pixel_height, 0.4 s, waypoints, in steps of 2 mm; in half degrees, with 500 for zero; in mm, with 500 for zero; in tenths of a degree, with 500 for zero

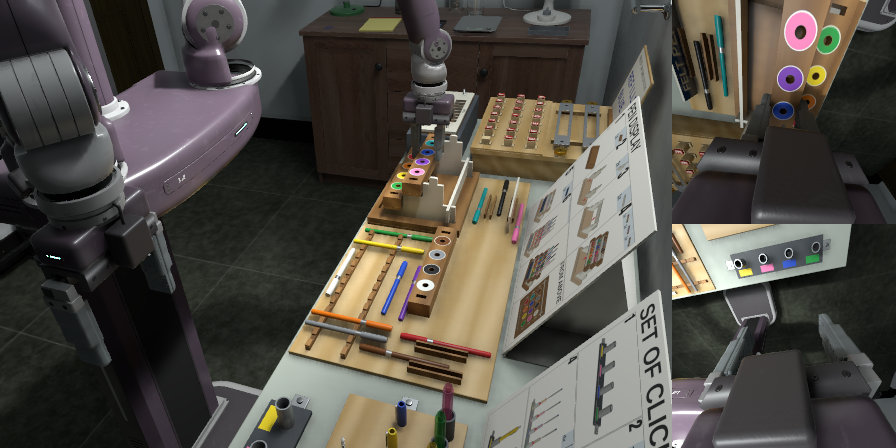R -234 365 402, 0 100 0, -35 0 -94, 94. L 152 543 1047, -2 100 -4, -93 0 36, 36. Base. Camera 1459, -4 56 83, 100 8 0

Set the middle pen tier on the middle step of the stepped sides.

R128312547500500500500 L426155454500500500465 B500500500
